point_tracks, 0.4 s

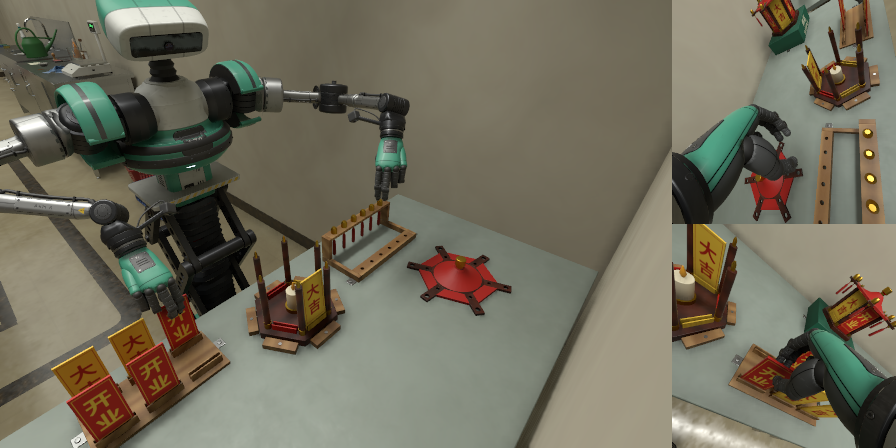R -343 174 741, 7 86 50, 72 30 -62, 16, tips 15 30 124, 24 62 125, 7 61 126, -10 40 66, -21 39 60. L 121 -86 939, 0 83 55, 13 -55 83, 34, tips 15 -22 124, 24 -71 125, 6 -71 126, -10 -40 66, -21 -39 59. Base. Camera 689, -1 -83 -55
0: (150.9, 259.8, 0.681)
1: (166.5, 302.5, 0.752)
2: (174.0, 310.3, 0.730)
3: (0.015, 0.030, 0.124)
4: (0.024, 0.062, 0.125)
5: (0.007, 0.061, 0.126)
6: (-0.010, 0.040, 0.066)
7: (-0.021, 0.039, 0.060)
10: (384.0, 147.1, 0.873)
11: (381.0, 185.7, 0.961)
12: (380.5, 195.2, 0.917)
13: (0.015, -0.022, 0.124)
14: (0.024, -0.071, 0.125)
15: (0.006, -0.071, 0.126)
16: (-0.010, -0.040, 0.066)
17: (-0.021, -0.039, 0.059)
base: (0.000, 0.000, 0.000)

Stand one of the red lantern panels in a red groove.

0: (150.9, 259.8, 0.681)
1: (167.9, 303.9, 0.748)
2: (172.6, 308.8, 0.734)
3: (0.015, 0.036, 0.124)
4: (0.024, 0.055, 0.125)
5: (0.007, 0.051, 0.126)
10: (384.1, 147.1, 0.873)
11: (381.0, 185.7, 0.961)
12: (380.5, 195.3, 0.917)
14: (0.024, -0.071, 0.126)
16: (-0.010, -0.040, 0.065)
17: (-0.022, -0.040, 0.059)
